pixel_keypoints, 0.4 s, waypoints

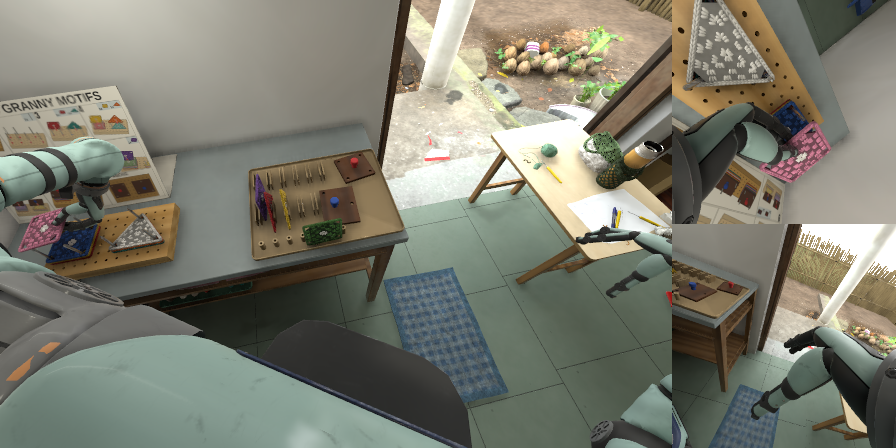R 462 72 454, -40 48 78, 0 -85 52, 81, tips 13 -10 103, 18 89 104, 3 90 105. L -634 0 597, -89 45 -9, -19 -53 -82, 2, tips 13 -32 105, 18 -47 105, 4 -46 106. Base. Head 20 54. Camera 614, -3 -52 -85

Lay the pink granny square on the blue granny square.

R857514500775601500745521500t500500500i500500500 L282472518229501523235506513t500492497i500504499m500504498
